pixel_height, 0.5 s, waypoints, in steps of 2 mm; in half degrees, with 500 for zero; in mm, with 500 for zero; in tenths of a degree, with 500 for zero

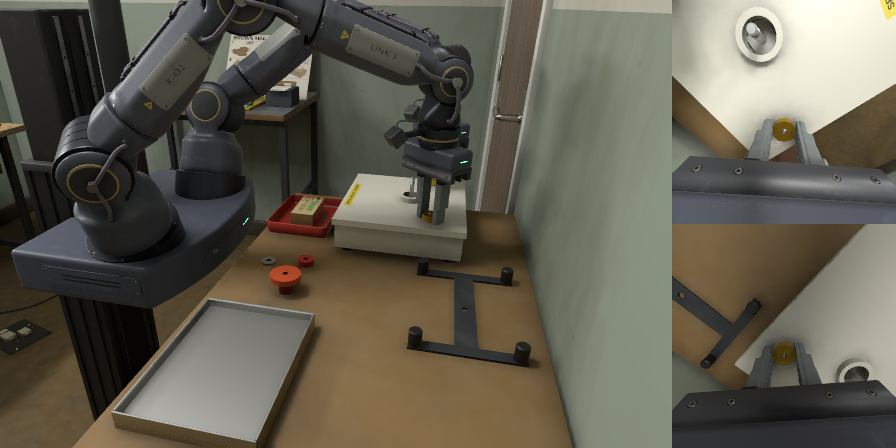R 165 323 733, 0 100 0, -57 0 82, 26. L 207 323 912, 0 100 0, -58 0 82, 27. Base. Camera 1254, 0 43 90, 100 -1 0

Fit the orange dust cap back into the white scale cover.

R430212466500500500512 L434177466500500500511 B500500500
